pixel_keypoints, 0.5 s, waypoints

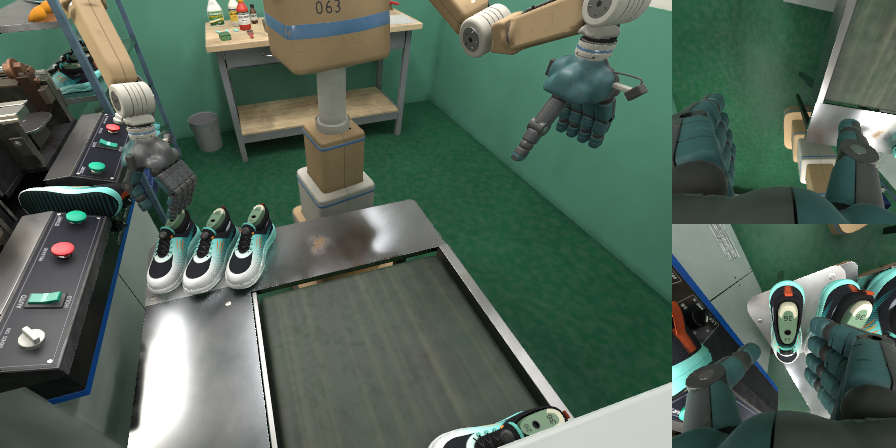R -468 -57 911, 0 87 50, 100 4 -7, 69, tips 0 -49 180, 43 46 183, 14 46 183, -14 46 183, -43 46 183. L 489 -190 764, 3 73 69, -90 32 -30, 156, tips 0 97 180, 43 -93 183, 14 -93 183, -14 -93 183, -43 -93 183. Camera 747, -3 -73 -69

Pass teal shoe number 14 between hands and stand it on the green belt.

R325418540318479532351481533t500499500i500500500m500500500r500500500l500500500 L738294501686388500740360500
